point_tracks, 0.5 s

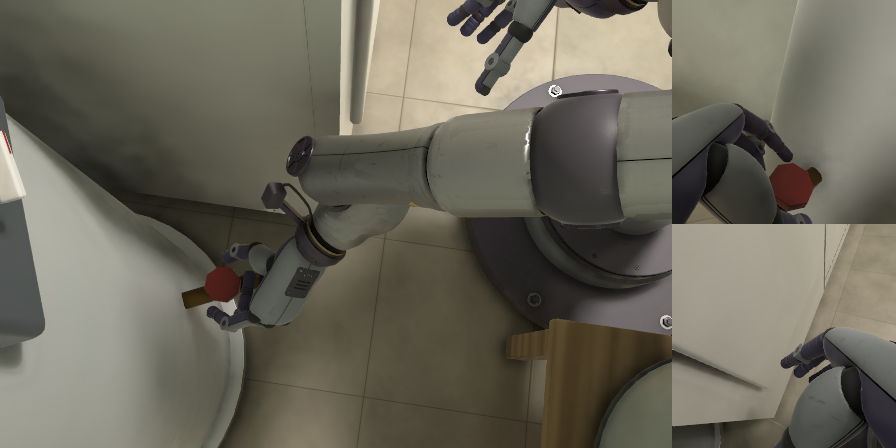R 152 -191 682, -60 57 56, -3 -72 69, 106, tips 16 -12 136, 28 115 137, 5 116 138, -18 116 134. L -143 80 815, -70 0 71, 14 -98 14, 31, tips 16 -15 137, 26 -88 138, 5 -36 98, -11 -30 88. Camera 1210, 0 -23 -97
0: (562.7, -40.4, 0.615)
1: (485.8, 80.5, 0.639)
2: (463.9, 19.6, 0.726)
3: (0.016, -0.012, 0.136)
4: (0.028, 0.115, 0.137)
5: (0.005, 0.116, 0.138)
6: (-0.018, 0.116, 0.134)
10: (284.7, 291.9, 0.730)
11: (228.8, 265.3, 0.819)
12: (222.4, 304.1, 0.812)
13: (0.016, -0.015, 0.137)
14: (0.026, -0.088, 0.138)
15: (0.005, -0.036, 0.098)
16: (-0.011, -0.030, 0.088)

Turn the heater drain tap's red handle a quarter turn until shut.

0: (562.8, -40.4, 0.615)
1: (485.9, 80.5, 0.639)
2: (464.0, 19.6, 0.726)
10: (284.5, 294.2, 0.729)
11: (227.3, 275.8, 0.817)
12: (223.8, 295.4, 0.813)
13: (0.016, -0.027, 0.137)
14: (0.025, -0.074, 0.139)
15: (0.005, -0.036, 0.099)
16: (-0.011, -0.030, 0.087)
